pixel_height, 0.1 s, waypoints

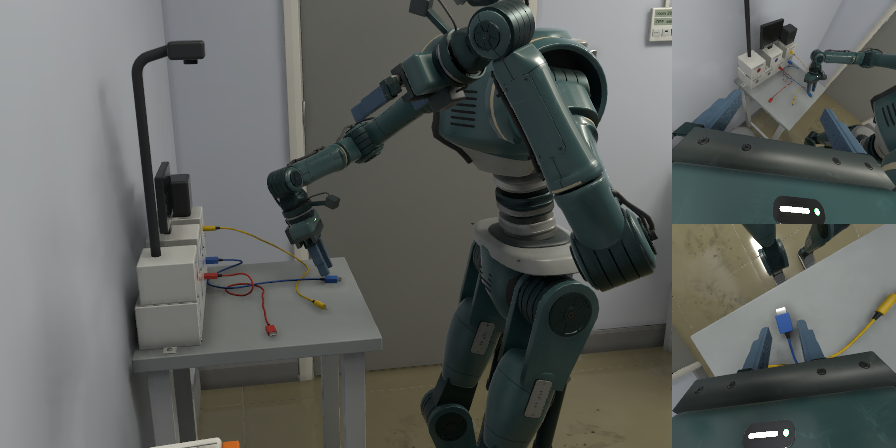R -37 541 1448, 39 92 -6, -12 -1 -99, 37. L 74 129 984, -57 50 65, 74 -3 67, 110. Base. Camera 576, -1 29 96, 100 2 0

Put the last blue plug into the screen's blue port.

R326269028500494501500 L390105447 B501501500
